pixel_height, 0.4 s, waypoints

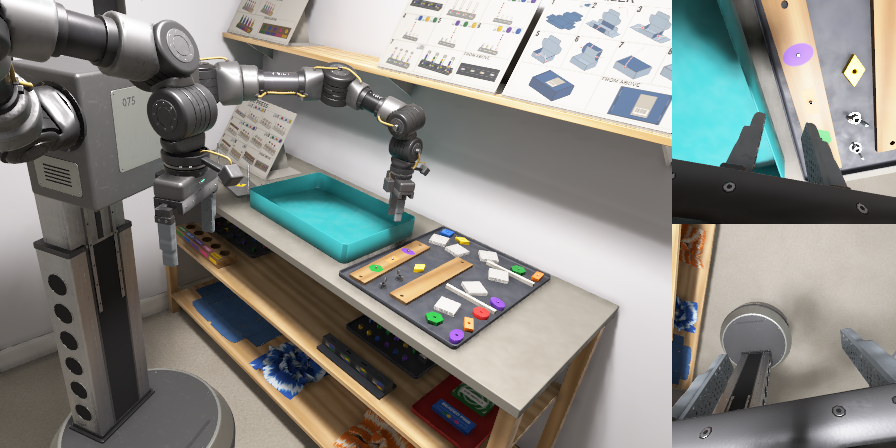R -201 383 674, 0 100 0, -24 0 -97, 110. L 230 589 1291, 0 100 0, 27 0 -96, 38. Base. Camera 733, 4 44 90, 100 -9 0

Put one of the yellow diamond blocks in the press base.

R189239350500500500500 L401239071500515500500 B500500500
